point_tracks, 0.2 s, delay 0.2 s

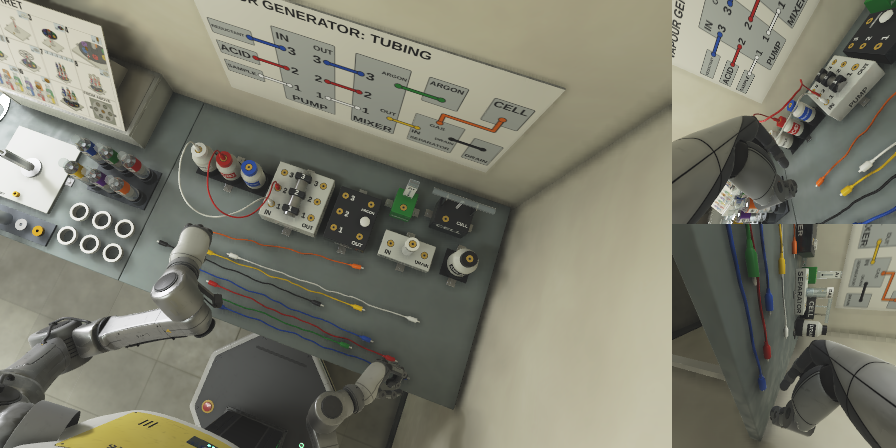R 167 414 1116, 77 41 49, 35 -91 22, 14, tips 15 29 134, 16 72 135, 6 47 80, -11 44 72. L -339 49 1046, -37 4 93, -29 94 -16, 9, tips 16 -32 134, 17 -68 135, 7 -47 80, -11 -43 71. Base. Camera 1231, 0 -23 -97
0: (365.2, 371.1, 1.058)
1: (397.1, 388.8, 1.113)
2: (401.2, 375.9, 1.120)
3: (0.015, 0.029, 0.134)
4: (0.016, 0.072, 0.135)
5: (0.006, 0.047, 0.080)
6: (-0.011, 0.044, 0.072)
10: (199.5, 243.3, 0.935)
11: (193.6, 249.0, 1.044)
12: (197.7, 237.6, 1.049)
13: (0.016, -0.032, 0.134)
14: (0.017, -0.068, 0.135)
15: (0.007, -0.047, 0.080)
16: (-0.011, -0.043, 0.071)
base: (0.000, 0.000, 0.000)

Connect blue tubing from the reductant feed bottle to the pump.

0: (365.3, 371.2, 1.058)
1: (397.2, 388.9, 1.113)
2: (401.3, 376.0, 1.120)
4: (0.016, 0.071, 0.135)
10: (217.3, 293.4, 0.947)
11: (193.8, 289.0, 1.036)
12: (198.6, 277.5, 1.042)
14: (0.017, -0.069, 0.135)
15: (0.007, -0.047, 0.081)
16: (-0.011, -0.043, 0.072)
